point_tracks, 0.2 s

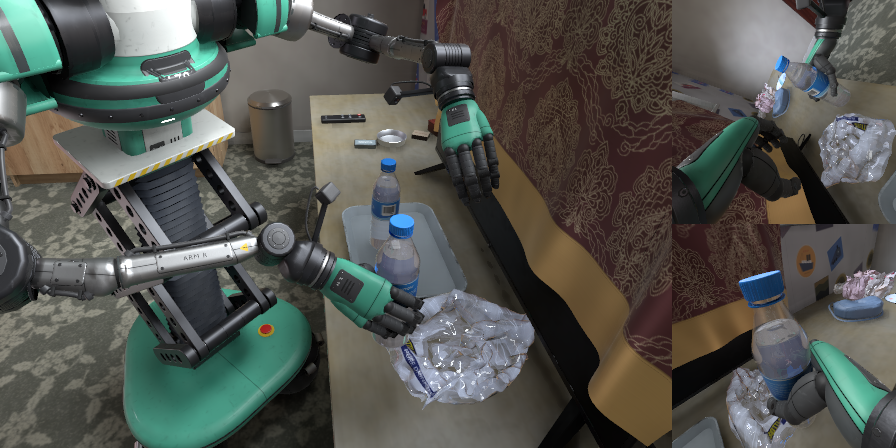R 105 114 691, 64 28 72, 60 41 -69, 42, tips 17 16 124, 21 70 124, 4 76 126, -13 79 121, -28 74 109. L 219 -60 736, 35 86 37, 22 -46 86, 56, tips 15 -12 124, 21 -82 125, 4 -83 125, -13 -82 122, -27 -85 110. Camera 695, 0 -80 -60
0: (356.2, 281.9, 0.605)
1: (388.9, 285.9, 0.713)
2: (416.8, 306.8, 0.670)
3: (0.017, 0.016, 0.124)
4: (0.021, 0.070, 0.124)
5: (0.004, 0.076, 0.126)
6: (-0.013, 0.079, 0.121)
7: (-0.028, 0.074, 0.109)
10: (448.2, 118.2, 0.692)
11: (466.1, 178.1, 0.769)
12: (468.0, 195.8, 0.703)
13: (0.015, -0.012, 0.124)
14: (0.021, -0.082, 0.125)
15: (0.004, -0.083, 0.125)
16: (-0.013, -0.082, 0.122)
17: (-0.027, -0.085, 0.110)

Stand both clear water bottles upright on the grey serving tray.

0: (365.4, 260.6, 0.638)
1: (394.8, 267.7, 0.744)
2: (416.6, 280.9, 0.713)
3: (0.020, 0.053, 0.113)
4: (0.021, 0.054, 0.120)
5: (0.005, 0.067, 0.123)
6: (-0.013, 0.074, 0.121)
7: (-0.028, 0.071, 0.109)
10: (446.6, 91.2, 0.706)
11: (463.6, 152.8, 0.783)
12: (465.7, 167.9, 0.718)
14: (0.021, -0.083, 0.125)
16: (-0.013, -0.083, 0.122)
